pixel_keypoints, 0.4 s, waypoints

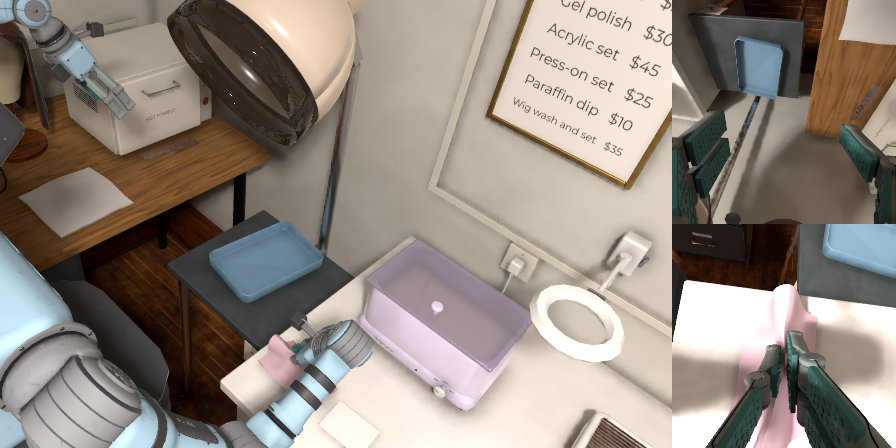R -71 260 1105, -41 29 87, 64 -58 50, 5. L -463 -250 1152, 30 53 79, -75 -38 54, 98. Camera 1780, 14 -74 -66

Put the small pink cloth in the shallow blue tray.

R492656477461678475471662479 L249295562287351546314333545
